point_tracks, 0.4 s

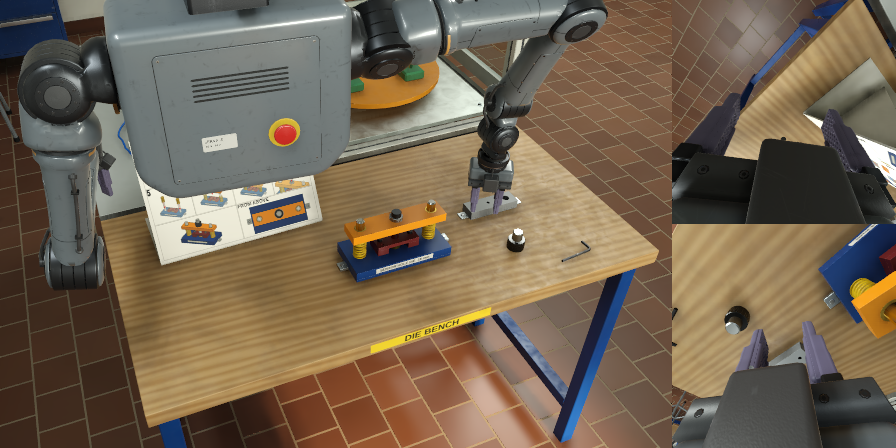R 349 -43 1617, 1 74 68, -99 -10 12, 41. L -551 -50 1537, 1 77 64, 56 -53 63, 94. Base. Camera 1144, 0 -77 -64
0: (491.1, 164.1, 1.536)
1: (497.1, 206.1, 1.613)
2: (470.6, 203.6, 1.621)
10: (74.2, 155.7, 1.460)
11: (107.2, 187.5, 1.573)
12: (67.0, 213.9, 1.501)
base: (0.000, 0.000, 0.000)

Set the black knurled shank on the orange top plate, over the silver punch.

0: (523.3, 171.7, 1.562)
1: (527.3, 211.8, 1.642)
2: (502.1, 213.4, 1.638)
10: (74.3, 155.6, 1.460)
11: (107.3, 187.5, 1.574)
12: (67.0, 213.8, 1.501)
